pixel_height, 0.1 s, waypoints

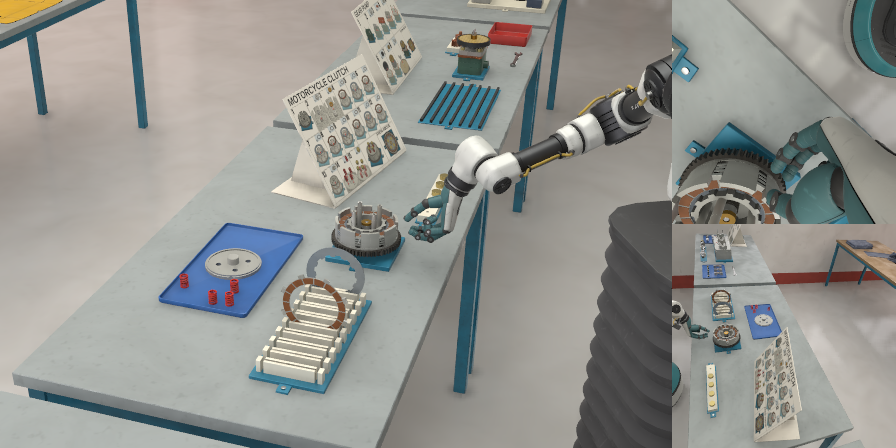R 180 963 1829, -88 44 20, 42 90 -15, 15, tips 15 32 124, 24 62 125, 6 62 125, -10 40 62, -22 39 56. Base. Camera 1054, 0 47 88, 100 -1 0

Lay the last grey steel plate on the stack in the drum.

R412221096492506500501t500500499i500500500m500500500r500500502l500500502 B500501500
